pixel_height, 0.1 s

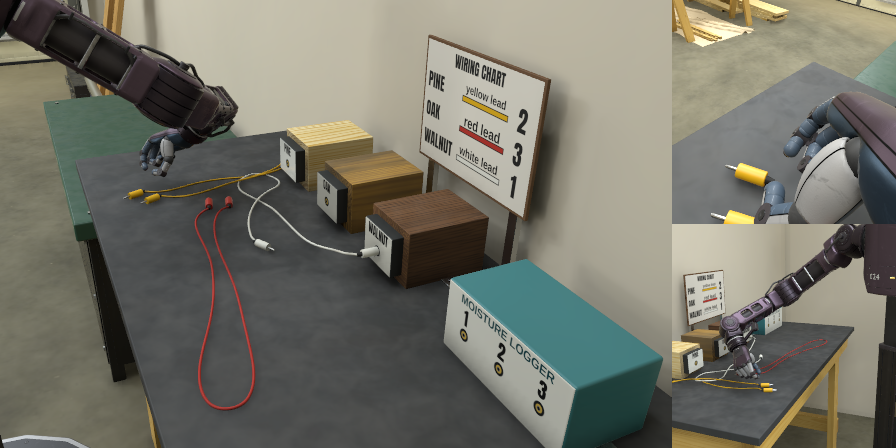R -366 538 1230, -40 83 -39, -70 0 71, 13, tips 14 21 91, 14 58 92, 6 36 62, -9 34 55, -18 34 49. Base. Camera 586, 1 46 89, 100 -2 0

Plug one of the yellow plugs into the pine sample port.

R149176040501500500500t500500500i501500500m500500500r500500500l500500500 B500500500
